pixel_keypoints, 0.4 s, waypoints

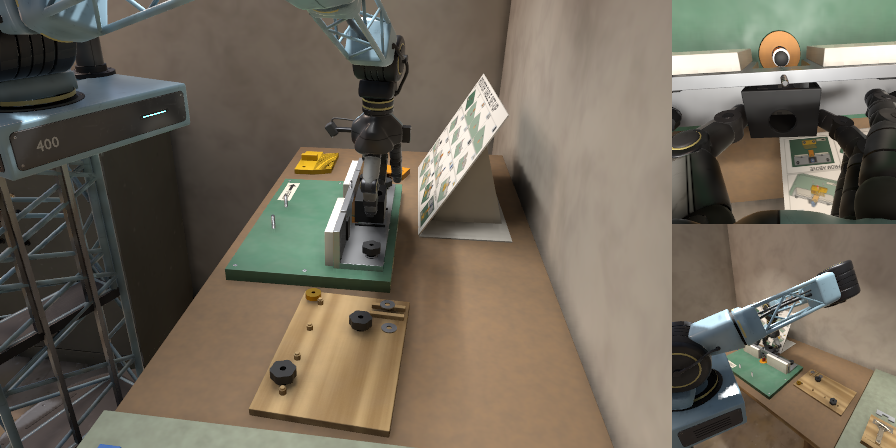R 82 -61 1105, 1 87 50, 25 -49 84, 73, tips 0 -51 176, 30 100 175, 0 46 177, -30 101 174. Base. Camera 518, -1 -90 -44

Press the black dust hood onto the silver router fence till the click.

R540376505535470506541446496t500532493i500500500m500456487r500507496 B500500500
